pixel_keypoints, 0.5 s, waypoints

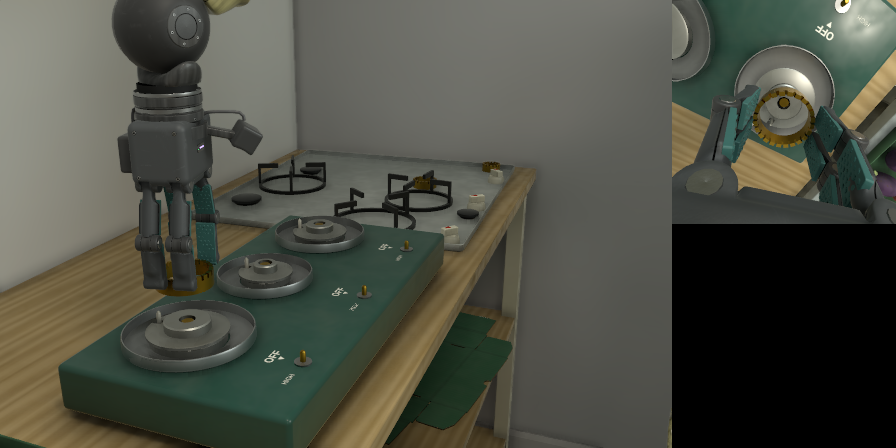R -156 37 726, 1 95 32, -15 32 -94, 58. Camera 417, -1 -95 -32

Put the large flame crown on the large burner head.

R339420511359570505335609518
